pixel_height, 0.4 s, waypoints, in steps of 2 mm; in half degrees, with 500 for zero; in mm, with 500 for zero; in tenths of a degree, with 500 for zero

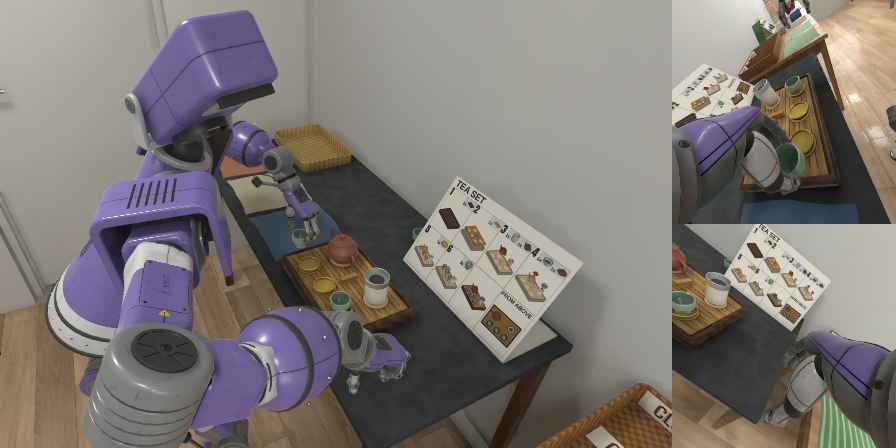R 94 698 489, -1 100 0, 86 1 52, 74, tips 15 2 125, 23 92 126, 6 91 125, -10 40 66. L -74 762 998, 0 100 0, -74 0 67, 45, tips 16 -14 124, 24 -74 125, 6 -74 125, -10 -42 56. Base. Camera 1636, 2 59 81, 100 -3 0

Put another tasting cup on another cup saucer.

R373376469500500500501t500500500i500500500m500500500r500501499 L315254437500508500485t501488498i499505499m500507498r500500500 B500500500
